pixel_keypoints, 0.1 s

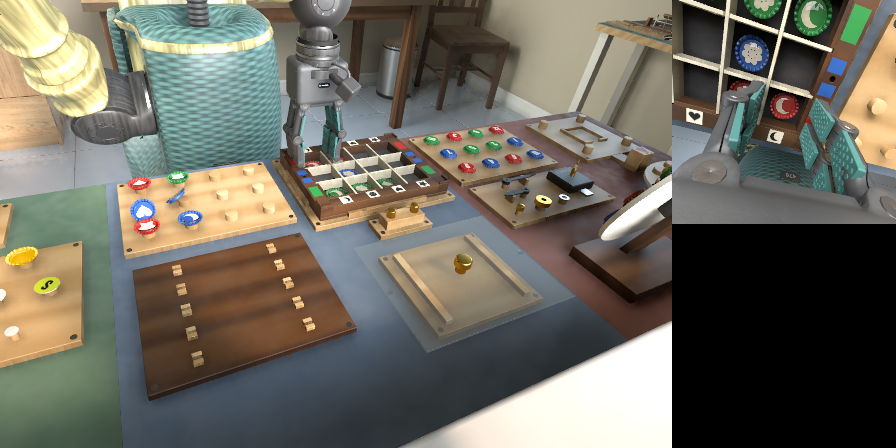R -37 -126 713, -7 79 61, -91 21 -37, 50. Camera 381, 7 -79 -61

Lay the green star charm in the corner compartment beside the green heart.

R480281500495383499458391502
